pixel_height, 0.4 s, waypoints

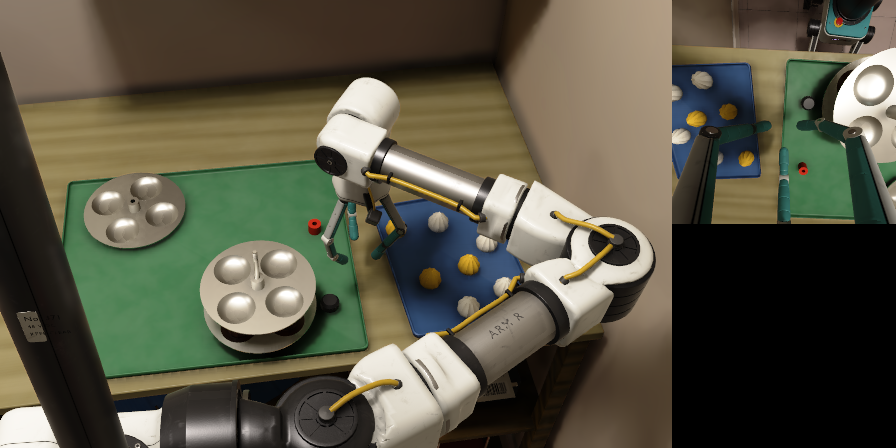R 41 1059 845, -1 100 0, -94 -1 33, 44, tips 0 -29 199, 25 14 199, -25 14 200. Base. Camera 1164, 0 76 65, 100 -1 0

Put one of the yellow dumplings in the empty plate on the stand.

R431262061500501499499t500500500i500500500m501499500 B500500500
